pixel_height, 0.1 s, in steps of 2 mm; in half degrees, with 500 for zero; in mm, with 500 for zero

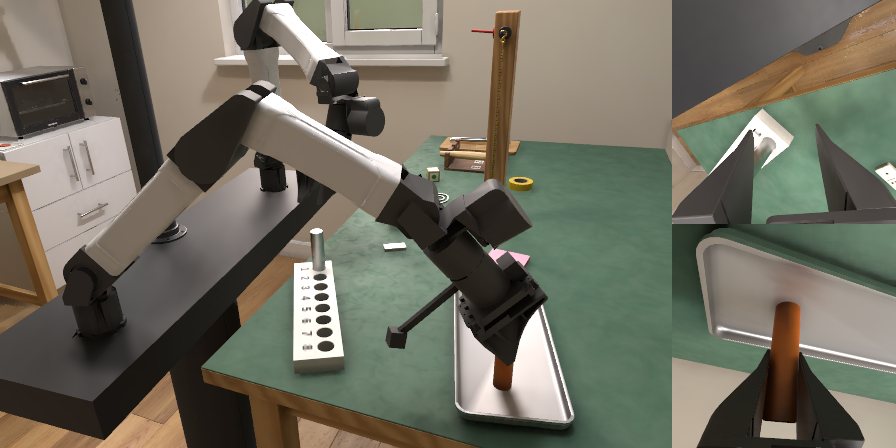R 203 458 568, 64 77 1, -5 2 100, 24. L -75 397 1014, -23 92 -33, 63 40 66, 55. Camera 1300, -2 41 91, 100 5 0

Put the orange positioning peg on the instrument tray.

R502352420500500500517 L309198451500500500500
